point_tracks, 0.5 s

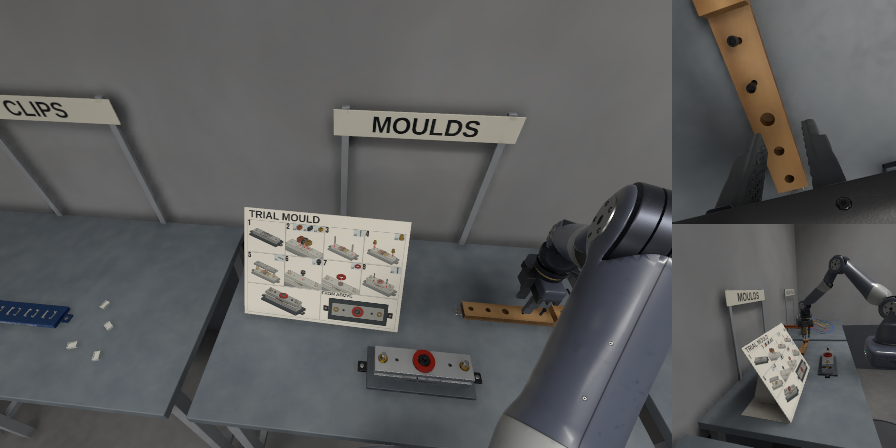R 471 194 794, -1 72 69, -10 69 -72, 32. Base. Camera 796, 0 -72 -69
0: (546.4, 271.2, 0.711)
1: (520.7, 292.3, 0.812)
2: (527.4, 310.1, 0.775)
base: (0.000, 0.000, 0.000)

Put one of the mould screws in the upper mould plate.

0: (553.7, 271.7, 0.742)
1: (528.2, 291.7, 0.844)
2: (535.0, 309.0, 0.807)
